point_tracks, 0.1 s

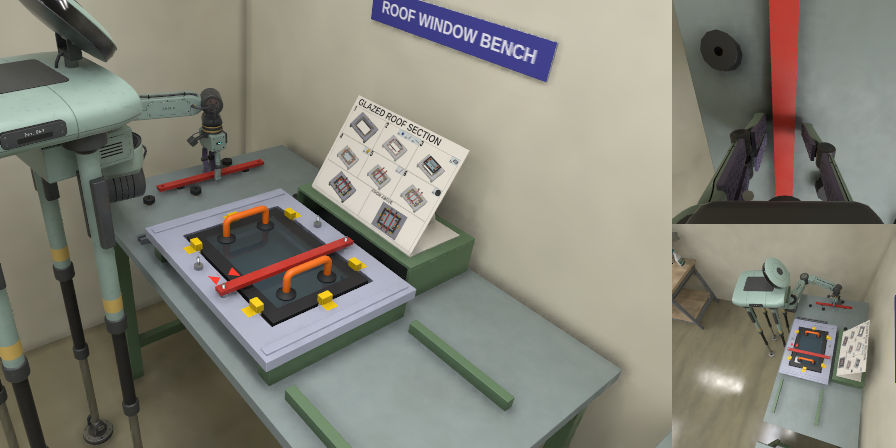R -411 -176 1953, -9 84 54, 62 46 -63, 46. Base. Camera 953, 8 -84 -53
0: (211.4, 137.5, 1.889)
1: (207.5, 166.5, 1.973)
2: (217.2, 174.5, 1.932)
base: (0.000, 0.000, 0.000)

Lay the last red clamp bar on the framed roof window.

0: (211.3, 137.6, 1.888)
1: (209.8, 168.5, 1.963)
2: (214.9, 172.7, 1.941)
